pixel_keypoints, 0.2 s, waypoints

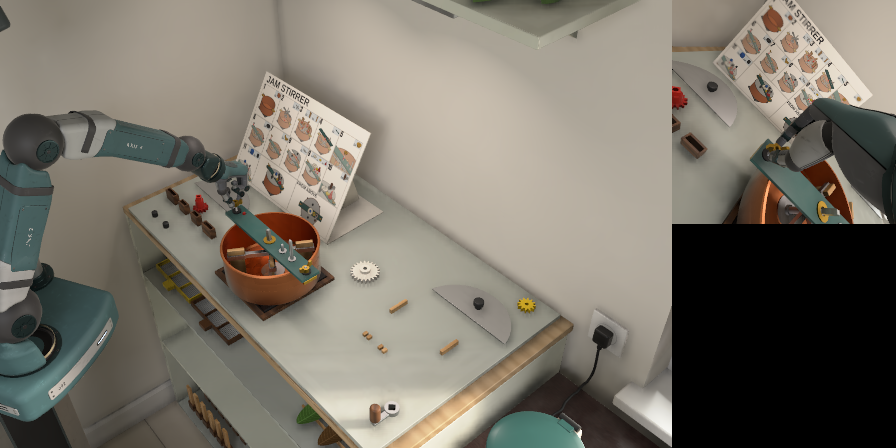R -238 -58 1816, 5 75 66, 68 -51 53, 4, tips 15 32 125, 16 57 125, 6 45 63. Base. Camera 1270, -4 -77 -64

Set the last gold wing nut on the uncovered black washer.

R393407503397469504403464502t501514495i502487495m500500500 B500500500
